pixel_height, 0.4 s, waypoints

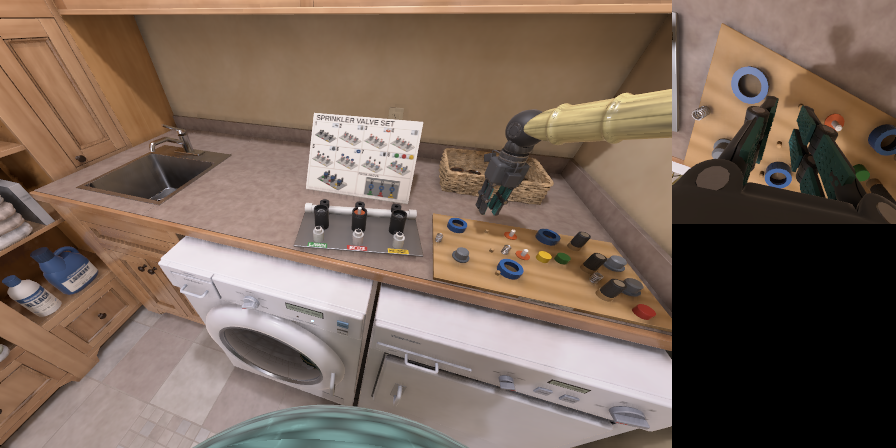R 465 441 607, -1 100 0, 99 1 -11, 26. Base. Camera 558, 0 65 76, 100 0 0

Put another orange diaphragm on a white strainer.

R515215083500500499500 B500500500
